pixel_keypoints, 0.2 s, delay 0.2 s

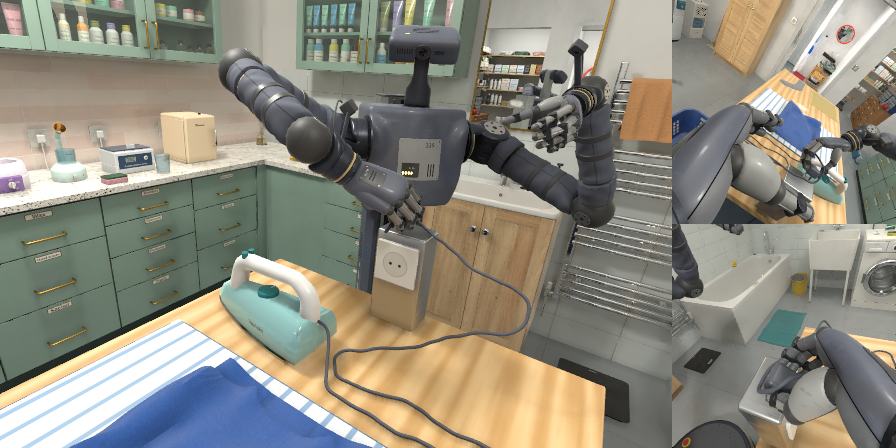R 117 -24 720, 34 52 79, 85 19 -49, 29, tips 19 29 124, 22 73 125, 4 72 125, -12 70 121, -27 66 109. L 350 -187 728, -95 32 7, -6 -38 92, 96, tips 15 12 123, 21 -106 124, 4 -106 125, -13 -107 122, -28 -104 102. Camera 468, 6 -93 -36

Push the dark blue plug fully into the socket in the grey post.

R543423502551476500568481510t506556462i498463485m501480493r501493498l500500500 L746319500
